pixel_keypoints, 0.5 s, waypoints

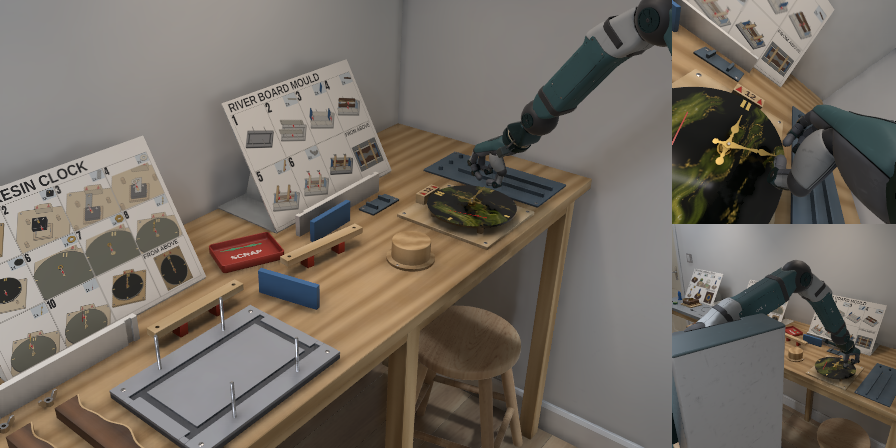R 342 -92 1793, -3 85 52, -54 -45 71, 8, tips 17 30 106, 18 64 108, 7 43 74. Base. Camera 1682, 0 -88 -48

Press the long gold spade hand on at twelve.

R654369501650443503644437500t500500501i500500500m500500500 B500500500
